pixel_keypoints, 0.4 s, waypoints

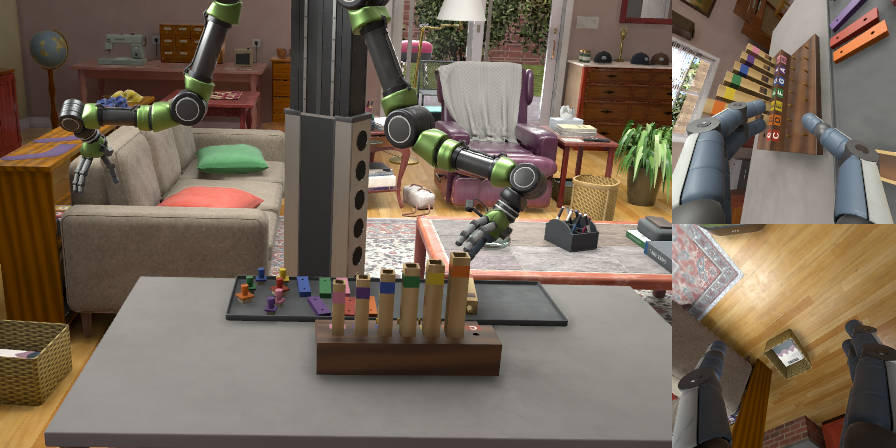R -748 -126 2306, -3 95 31, -53 25 -81, 126, tips 0 -75 146, 12 74 147, -12 74 147. L 284 62 1656, -71 52 -48, -6 63 78, 39, tips 0 29 145, 12 -28 146, -12 -27 146. Base. Camera 722, 3 -95 -31

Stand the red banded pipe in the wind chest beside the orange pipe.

R259383500280432500243446500 L655481525633551549620532557i500500500m500500500 B500500500
